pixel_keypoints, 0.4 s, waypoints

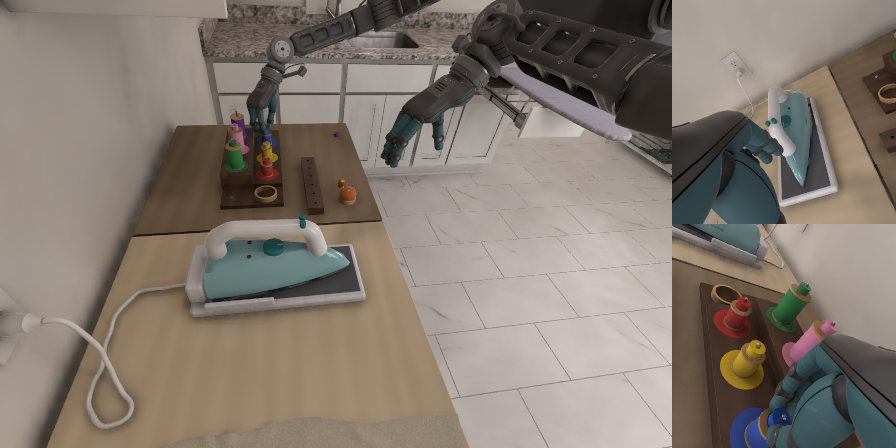R -216 -293 1022, -7 75 65, -51 54 -67, 11, tips 16 34 124, 24 60 125, 6 59 125, -10 43 56. L 146 -140 626, -6 73 68, 91 -24 34, 96, tips 15 12 123, 21 -106 124, 4 -106 125, -13 -107 122. Base. Camera 567, 6 -73 -68

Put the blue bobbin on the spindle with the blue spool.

R426298500433354503425360497t500494500i500505500m501506500r500500501 L593291500 B500500500
